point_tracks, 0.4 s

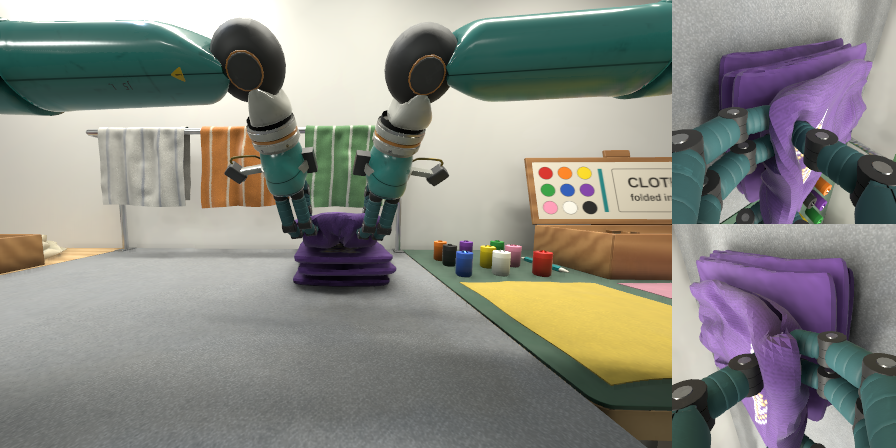R 55 3 411, -14 70 70, -1 71 -71, 4, tips 0 -11 144, 12 10 144, -12 11 146. L -50 -1 410, 16 69 70, 1 -71 70, 4, tips 0 11 145, 12 -12 145, -12 -9 147. Base. Head 0 5. Camera 929, 0 -100 -9
0: (387.3, 163.7, 0.327)
1: (366.4, 220.0, 0.420)
2: (367.6, 230.1, 0.403)
3: (0.000, -0.011, 0.144)
4: (0.012, 0.010, 0.144)
5: (-0.012, 0.011, 0.146)
10: (283.6, 160.8, 0.326)
11: (306.2, 217.5, 0.418)
12: (304.8, 227.5, 0.402)
13: (0.000, 0.011, 0.145)
14: (0.012, -0.012, 0.145)
15: (-0.012, -0.009, 0.147)
base: (0.000, 0.000, 0.000)
head: (0.000, 0.086)

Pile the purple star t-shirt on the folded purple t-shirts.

0: (382.4, 170.7, 0.330)
1: (364.3, 225.2, 0.422)
2: (365.2, 233.8, 0.409)
3: (0.000, 0.009, 0.134)
4: (0.012, -0.002, 0.139)
5: (-0.012, -0.006, 0.139)
10: (282.1, 167.8, 0.329)
11: (302.7, 222.6, 0.422)
12: (301.6, 231.1, 0.408)
13: (0.000, -0.017, 0.128)
14: (0.012, 0.004, 0.138)
15: (-0.012, 0.016, 0.134)
head: (0.002, 0.087)
